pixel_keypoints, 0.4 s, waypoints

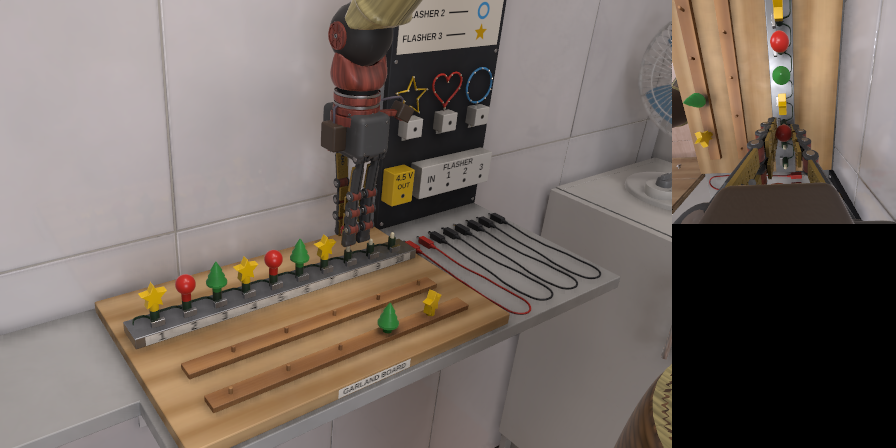R 19 3 944, -5 90 44, -57 -39 72, 22. Camera 518, 5 -89 -45

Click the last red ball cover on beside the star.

R517396503518515506506503499
